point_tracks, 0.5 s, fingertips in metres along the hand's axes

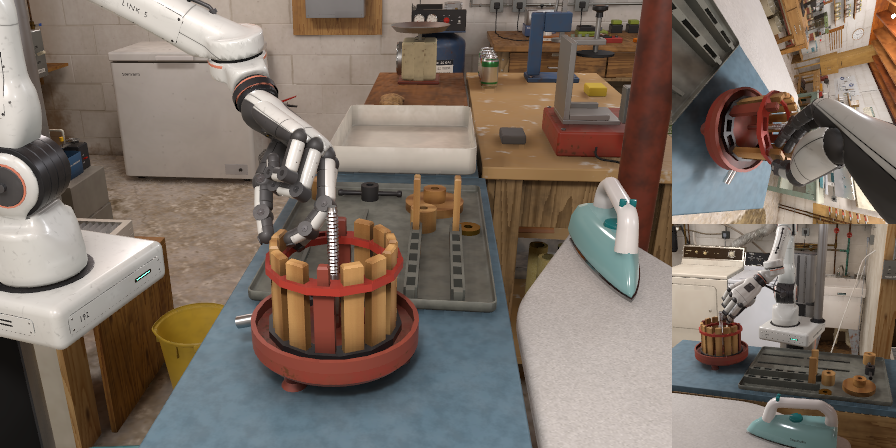R -73 11 923, -21 95 -22, 92 11 -39, 22, tips 21 45 177, 33 89 178, 9 88 178, -14 57 93, -30 56 84. Base. Camera 538, -2 -93 -38
0: (301.0, 148.9, 0.949)
1: (267.6, 229.3, 0.931)
2: (295.3, 233.0, 0.914)
3 thumb: (0.021, 0.045, 0.177)
4 index: (0.033, 0.089, 0.178)
5 middle: (0.009, 0.088, 0.178)
6 ring: (-0.014, 0.057, 0.093)
7 little: (-0.030, 0.056, 0.084)
base: (0.000, 0.000, 0.000)

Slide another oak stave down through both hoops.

0: (302.7, 122.3, 0.942)
1: (268.9, 202.8, 0.924)
2: (297.1, 206.0, 0.907)
7 little: (-0.030, 0.056, 0.085)
